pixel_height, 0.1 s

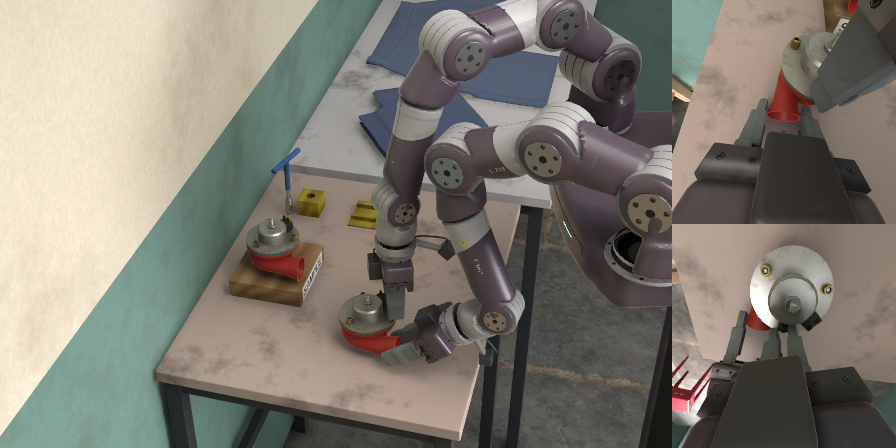R 69 1189 1380, 0 100 -1, -9 1 100, 13. L 69 1242 1337, -74 61 28, 36 1 93, 46. Base. Camera 1269, -2 59 81, 100 3 0

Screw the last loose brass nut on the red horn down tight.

R394306080501467500487 L395347027500500500492 B500500500
